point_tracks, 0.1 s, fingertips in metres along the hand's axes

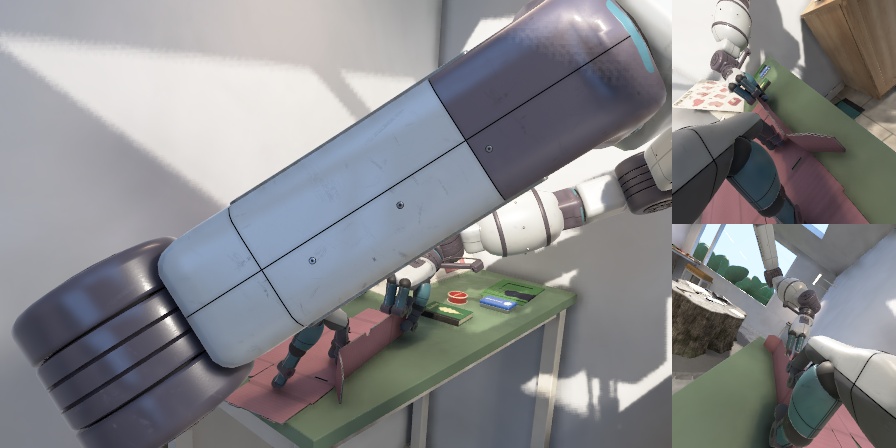R 120 216 1080, -33 94 -12, -61 -31 -73, 4, tips 24 27 133, 30 52 80, 7 50 77. L -44 253 936, -22 90 37, -70 12 -70, 119, tips 22 14 152, 31 -125 155, 7 -130 154. Base. Camera 1267, 3 -98 -21
0: (411.3, 272.7, 1.094)
1: (396.3, 328.8, 1.089)
2: (390.2, 327.0, 1.071)
3 thumb: (0.024, 0.027, 0.133)
4 index: (0.030, 0.052, 0.080)
5 middle: (0.007, 0.050, 0.077)
10: (324.8, 308.0, 0.891)
11: (280.3, 377.1, 0.887)
12: (337.5, 353.0, 0.985)
13 thumb: (0.022, 0.014, 0.152)
14 index: (0.031, -0.125, 0.155)
15 middle: (0.007, -0.130, 0.154)
base: (0.000, 0.000, 0.000)

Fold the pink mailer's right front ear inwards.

0: (416.6, 275.4, 1.083)
1: (401.3, 332.0, 1.078)
2: (395.1, 330.2, 1.061)
3 thumb: (0.024, 0.027, 0.134)
5 middle: (0.008, 0.050, 0.081)
10: (321.6, 293.8, 0.909)
11: (281.3, 365.0, 0.895)
12: (334.3, 341.4, 0.999)
13 thumb: (0.022, 0.013, 0.152)
14 index: (0.031, -0.123, 0.156)
15 middle: (0.006, -0.131, 0.154)
